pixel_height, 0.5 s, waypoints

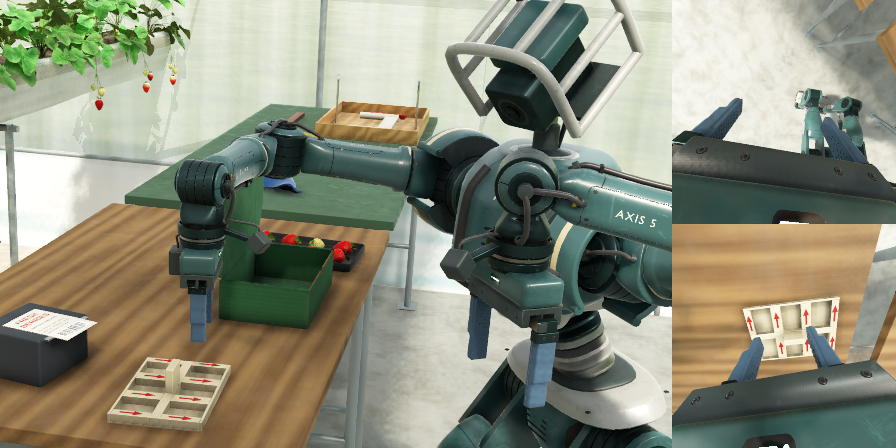R -164 530 1264, 1 100 0, 0 0 -100, 61. L 205 427 931, 0 100 0, -35 0 94, 110. Base. Camera 643, 2 28 96, 100 -5 0

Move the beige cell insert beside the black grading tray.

R173338090499514501497 L504369216
